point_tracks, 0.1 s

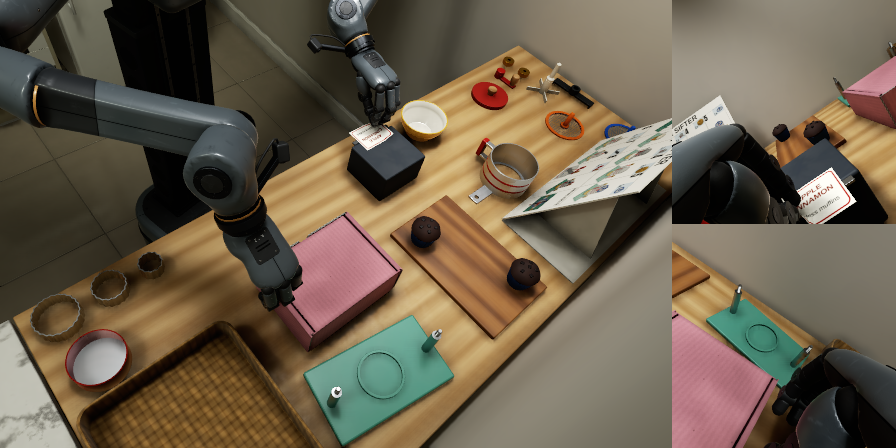R -95 73 732, -19 35 92, 60 78 -18, 26, tips 17 26 124, 25 68 125, 6 68 125, -14 68 121. L 84 -225 1039, 6 82 57, -64 -40 65, 0, tips 16 -40 123, 24 -51 124, 6 -52 124, -13 -48 121. Base. Camera 819, 13 -55 -82
0: (278.0, 247.4, 0.621)
1: (263.1, 259.5, 0.736)
2: (280.6, 283.9, 0.727)
3: (0.017, 0.026, 0.124)
4: (0.025, 0.068, 0.125)
5: (0.006, 0.068, 0.125)
6: (-0.014, 0.068, 0.121)
10: (373.3, 61.2, 0.971)
11: (371.1, 116.6, 1.045)
12: (377.6, 119.0, 1.032)
13: (0.016, -0.040, 0.123)
14: (0.024, -0.051, 0.124)
15: (0.006, -0.052, 0.124)
16: (-0.013, -0.048, 0.121)
base: (0.000, 0.000, 0.000)

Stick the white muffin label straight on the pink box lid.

0: (277.1, 247.1, 0.621)
1: (262.5, 259.3, 0.735)
2: (279.8, 283.5, 0.727)
4: (0.025, 0.067, 0.125)
6: (-0.015, 0.069, 0.121)
10: (372.3, 60.8, 0.973)
11: (370.2, 116.0, 1.048)
12: (376.6, 118.5, 1.035)
13: (0.020, -0.058, 0.116)
14: (0.023, -0.040, 0.119)
15: (0.006, -0.047, 0.122)
